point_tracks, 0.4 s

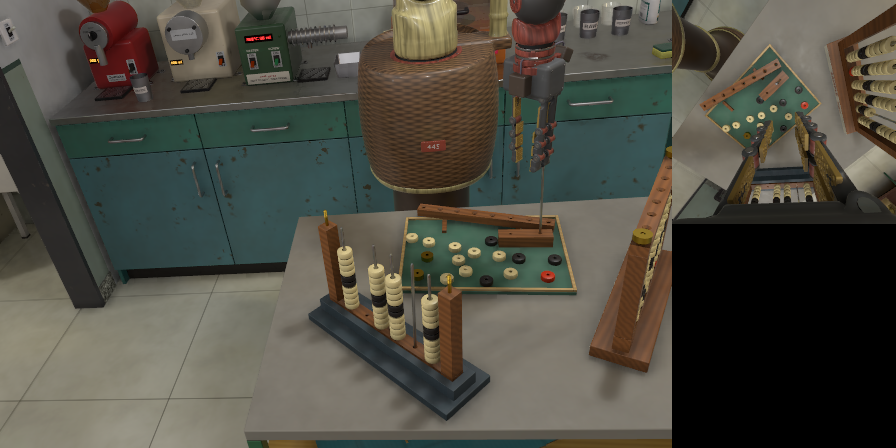R 354 -128 1089, 12 83 54, 63 36 -69, 36. Base. Camera 781, -12 -83 -54
0: (531.4, 90.9, 1.025)
1: (514.8, 149.1, 1.109)
2: (540.9, 157.4, 1.070)
base: (0.000, 0.000, 0.000)

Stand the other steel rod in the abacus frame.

0: (549.1, 79.9, 1.060)
1: (532.0, 136.6, 1.145)
2: (557.7, 144.4, 1.106)
